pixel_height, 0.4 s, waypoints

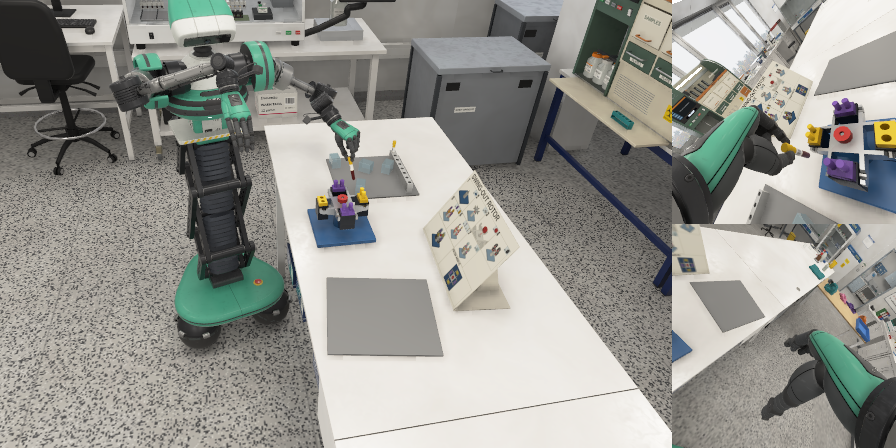R -238 791 1423, 0 100 0, 46 0 -89, 96, tips 15 -12 123, 21 106 124, 4 106 125, -13 107 122, -28 104 102. L 100 992 1675, 25 96 -16, -69 29 67, 3, tips 15 -33 124, 16 -58 126, 7 -45 63, -10 -43 56, -22 -42 51. Base. Camera 1245, 3 61 79, 100 -5 0

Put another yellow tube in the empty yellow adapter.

R242137454500500500500 L323176242519510528497t502488496i502512496r500500500l500500500 B500500500
